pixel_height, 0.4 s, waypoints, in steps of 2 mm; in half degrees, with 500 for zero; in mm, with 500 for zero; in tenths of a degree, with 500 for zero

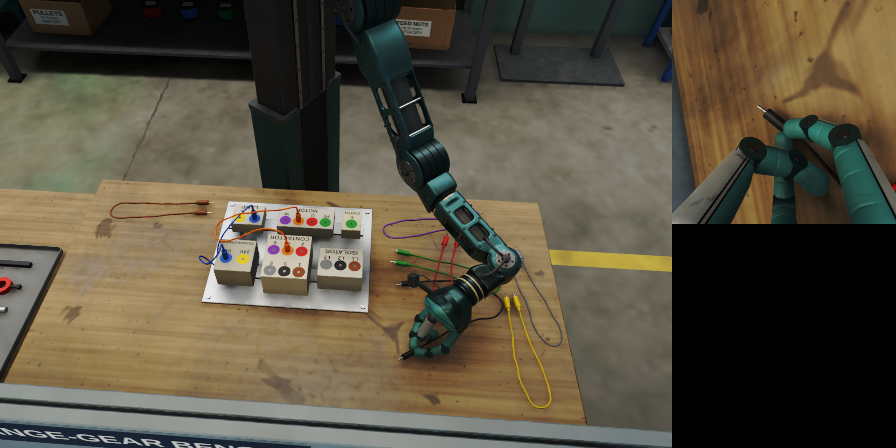R 163 1008 497, -53 77 -36, 63 64 44, 14, tips 0 29 105, 8 4 149, -7 4 149. Base. Camera 1866, 0 77 63, 100 0 0

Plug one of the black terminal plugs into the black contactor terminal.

R414348427499499501486t500499501i495497497m504498498 B500500500
